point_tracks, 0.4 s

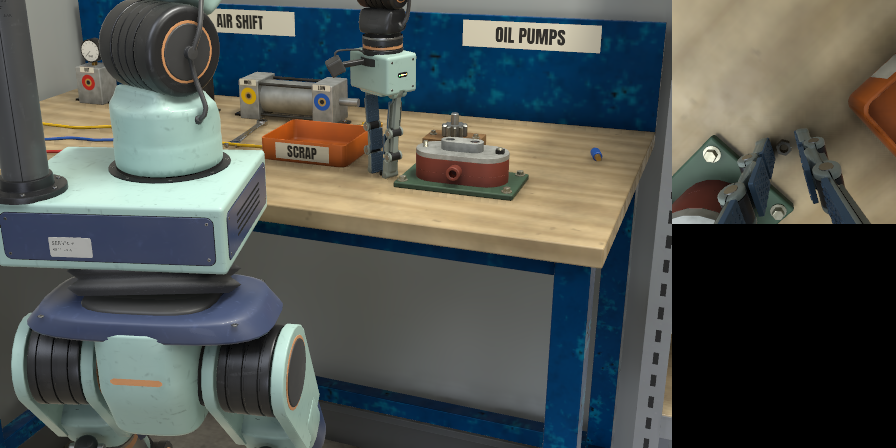R 77 -101 1539, 2 93 37, -60 -28 75, 26. Camera 487, -2 -93 -36
0: (381.9, 88.8, 1.495)
1: (391.1, 164.5, 1.522)
2: (373.2, 157.9, 1.556)

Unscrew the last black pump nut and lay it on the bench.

0: (382.3, 78.3, 1.488)
1: (390.2, 154.3, 1.517)
2: (375.0, 148.3, 1.548)
